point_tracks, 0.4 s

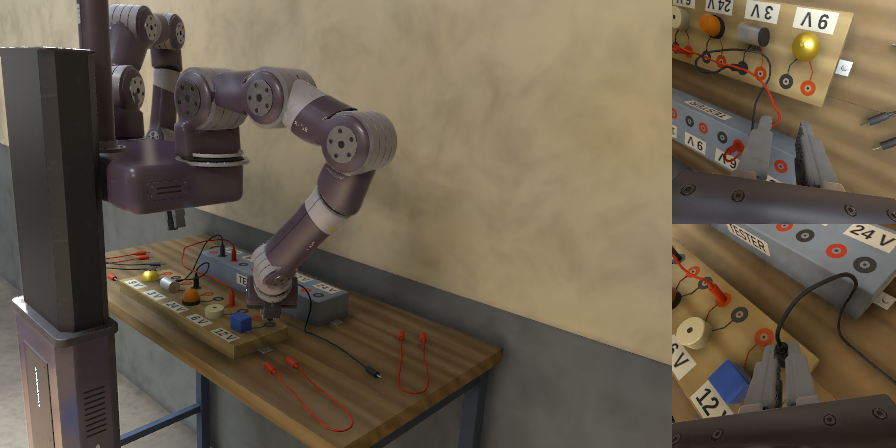R -134 179 1158, -13 50 85, 99 2 14, 11. L -412 0 1455, 19 98 -9, -72 20 66, 27. Base. Camera 1348, 5 -97 -25
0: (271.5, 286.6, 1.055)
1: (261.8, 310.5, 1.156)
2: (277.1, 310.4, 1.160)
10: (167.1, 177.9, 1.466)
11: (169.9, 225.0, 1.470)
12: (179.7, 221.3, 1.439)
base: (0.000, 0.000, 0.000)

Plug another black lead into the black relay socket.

0: (271.1, 295.0, 1.060)
1: (264.3, 318.2, 1.161)
2: (274.3, 318.1, 1.163)
10: (167.2, 177.9, 1.466)
11: (170.0, 225.0, 1.470)
12: (179.8, 221.3, 1.439)
